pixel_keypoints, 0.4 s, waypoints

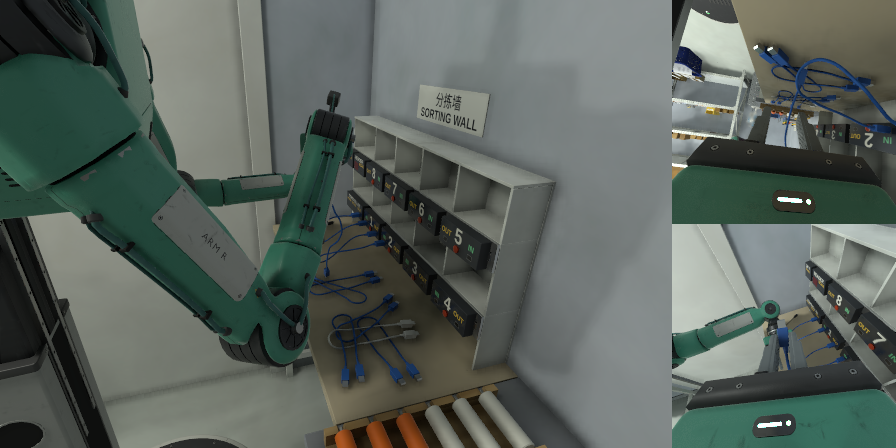R -30 -167 887, -8 3 100, 100 -3 8, 15. L -65 48 1072, 22 85 -48, 96 -11 26, 38. Base. Camera 605, 1 -91 -42

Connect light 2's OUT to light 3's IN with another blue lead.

R490330462483354468491354466 L472481480490530479470534478 B500500500
